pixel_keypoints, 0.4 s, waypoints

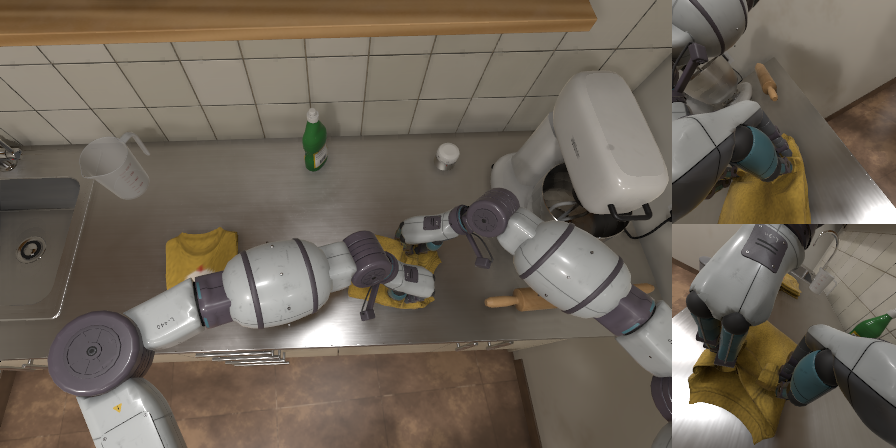R 196 64 954, -1 41 91, -98 -19 7, 0, tips 20 44 154, 29 63 155, 6 63 154. L 166 174 901, -2 42 91, -100 4 -4, 0, tips 20 -45 154, 29 -66 155, 5 -65 155. Camera 941, 0 -41 -91

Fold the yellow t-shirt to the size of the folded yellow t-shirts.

R586508499579537499571535500t505535486i499477489m501491495 L577585501562606501573605501t506465485i500523490m501511494
